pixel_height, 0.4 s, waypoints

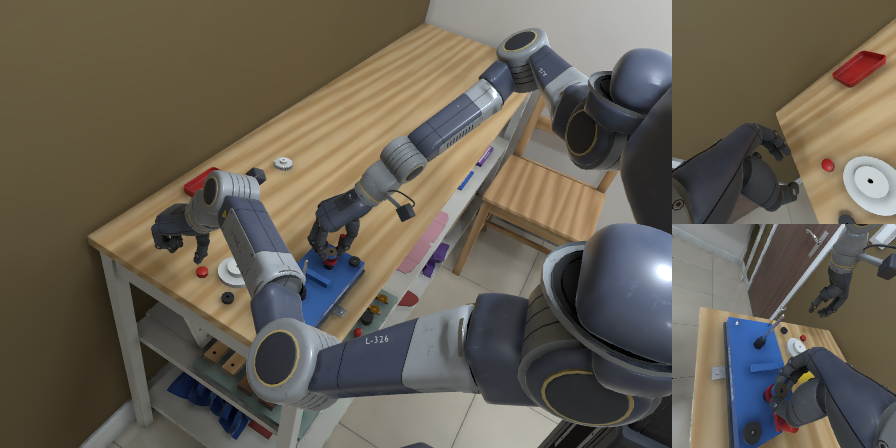R 102 741 745, 0 100 0, -95 0 -30, 16, tips 18 32 124, 24 64 126, 6 61 125, -10 41 59, -21 40 53. L -172 715 679, 0 100 0, 85 0 -52, 39, tips 15 -20 124, 24 -73 125, 6 -74 125, -10 -40 66, -22 -39 59. Base. Camera 820, 10 66 74, 99 -15 0

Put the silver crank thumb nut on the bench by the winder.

R332237111499495500485t496517494i498487496m500493497r500501497l500501498 L186250106500500500499t500500500i500500500m500500500r500500499l501500499 B500500500
